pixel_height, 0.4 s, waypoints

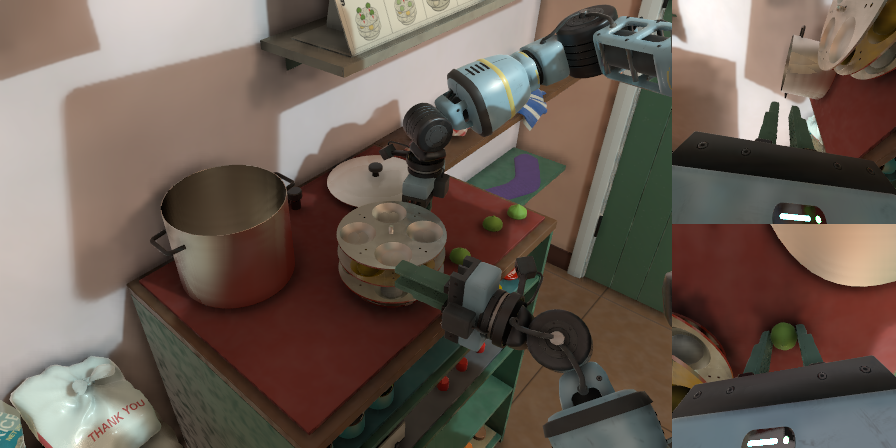R 140 677 888, -1 100 -1, 44 1 90, 34. L 71 518 560, -81 1 59, 1 100 -1, 16. Base. Camera 699, -3 60 80, 100 4 0

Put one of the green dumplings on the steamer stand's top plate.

R420219028500500500498 L405275181
